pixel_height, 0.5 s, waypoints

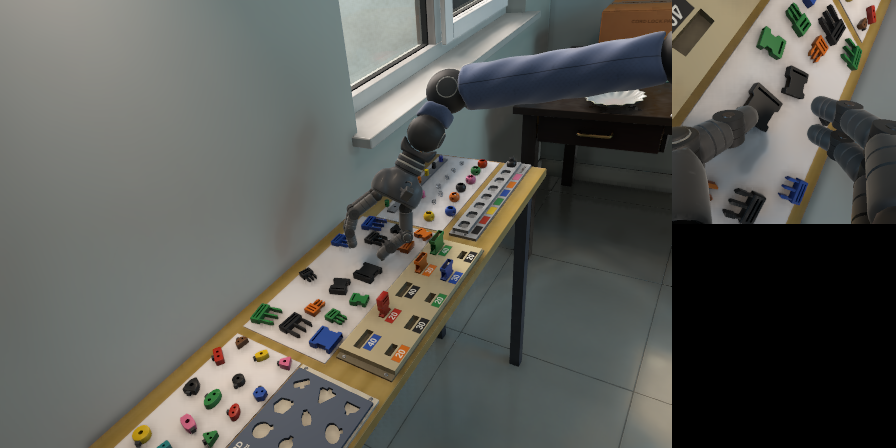R -25 614 888, -57 77 -29, -82 -57 8, 50, tips 0 -37 177, 15 36 178, -15 36 178. Base. Camera 691, -8 53 85, 99 16 0

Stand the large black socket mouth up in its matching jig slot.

R370255042435513481499t500500500i500500500m500500500 B500500500
